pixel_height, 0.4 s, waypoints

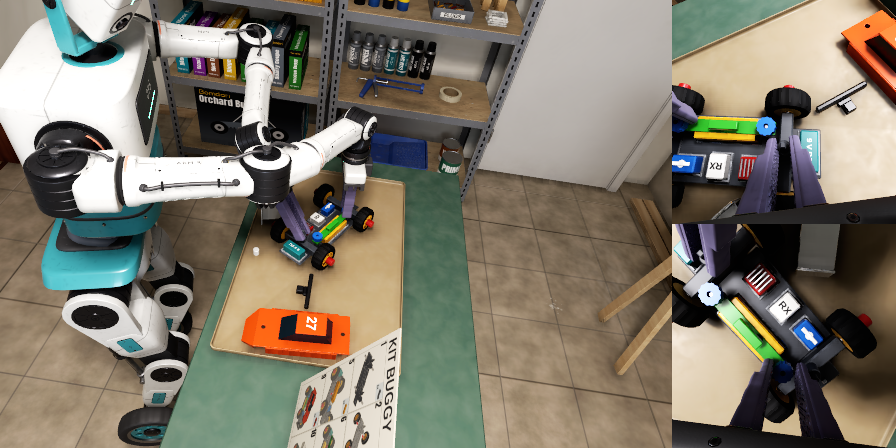R 106 831 860, 0 100 0, -5 0 100, 27. L -6 828 761, 45 87 -22, -45 0 -89, 15. Base. Camera 901, 7 72 69, 100 -9 0

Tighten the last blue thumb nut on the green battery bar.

R345207070500452500492 L300231074500500500485 B500500500
